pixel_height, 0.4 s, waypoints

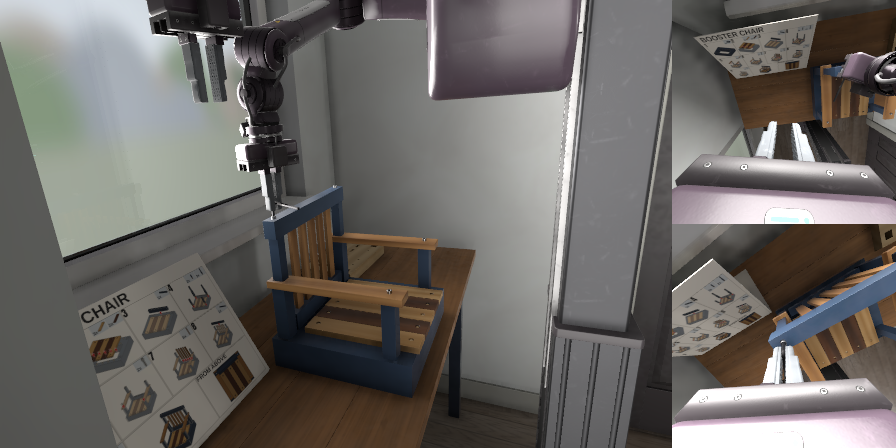R -136 176 763, 0 100 0, 76 0 65, 5. L -173 -29 574, 0 100 0, 62 0 79, 20. Base. Camera 546, -2 29 96, 100 7 0

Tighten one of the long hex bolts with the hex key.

R272203369500535500499 L209093575 B500500500
